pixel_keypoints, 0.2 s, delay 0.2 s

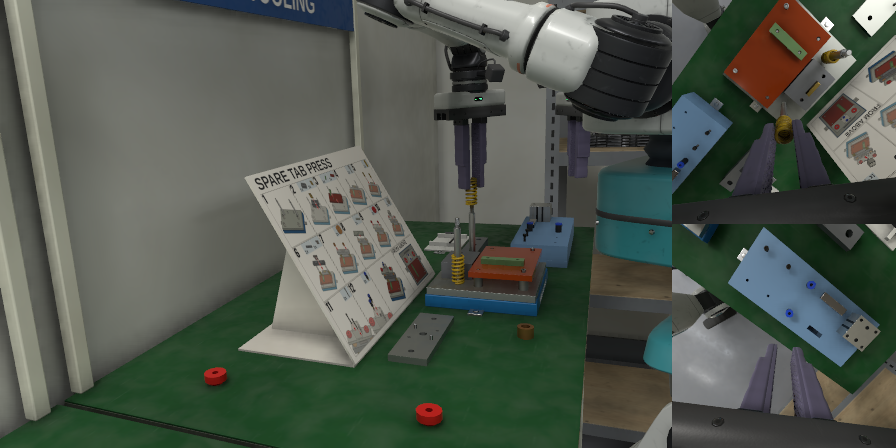R 516 -113 1257, 6 97 22, -8 -22 97, 18. L 254 -79 1103, 7 97 21, -90 15 -42, 21. Base. Camera 370, -6 -97 -22

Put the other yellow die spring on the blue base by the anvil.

R740335500 L632382510629478514638475506 B500500500
